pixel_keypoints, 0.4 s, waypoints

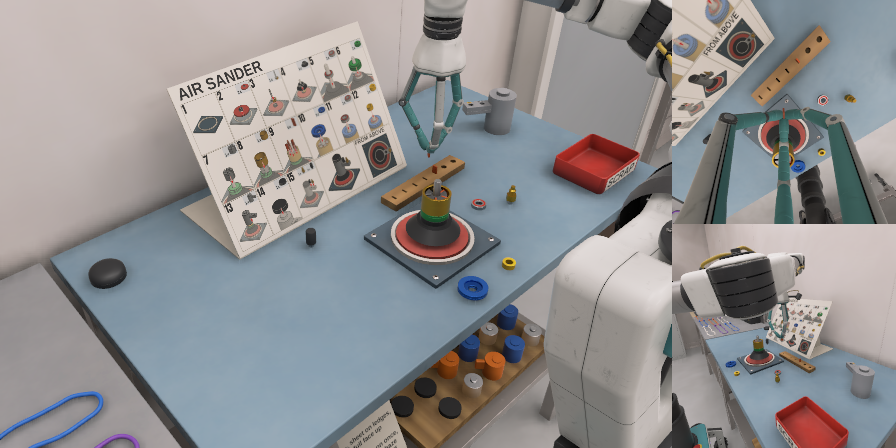R 167 -139 1099, 1 78 62, 87 30 -39, 1, tips 0 -8 199, 6 3 199, -5 3 199. Base. Camera 705, -1 -78 -62

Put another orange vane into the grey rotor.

R601286433592382439596390436t500503499i495498498m505498498
